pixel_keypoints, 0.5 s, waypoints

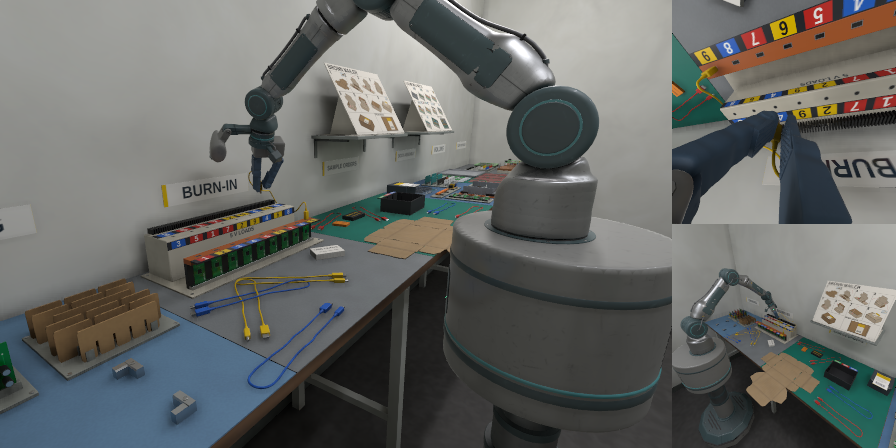R -223 -110 1054, -18 79 59, -91 9 -40, 9. Base. Camera 1177, 0 -96 -27

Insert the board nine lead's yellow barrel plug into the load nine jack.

R413412507415465504408466507
